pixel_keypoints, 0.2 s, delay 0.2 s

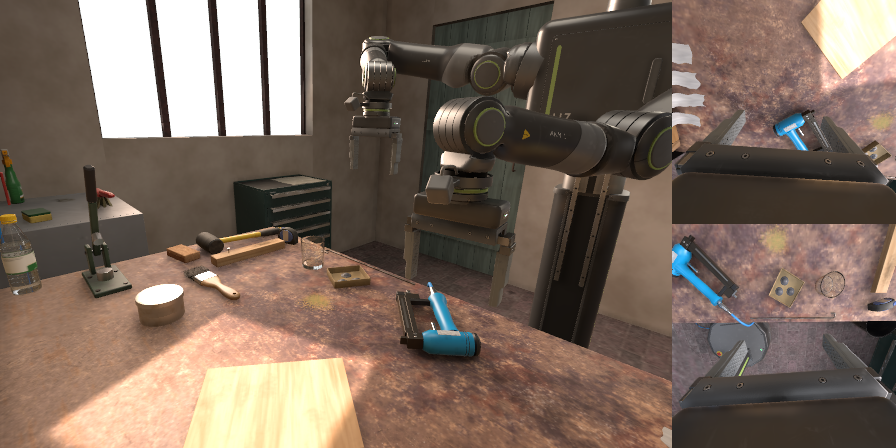R 93 -143 854, -3 96 28, -75 -21 62, 110. L 160 81 476, -1 96 29, -76 -20 62, 110. Camera 398, 2 -96 -29

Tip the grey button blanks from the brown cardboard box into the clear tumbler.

R545380523552459506518444513 L623459502571565502660607502
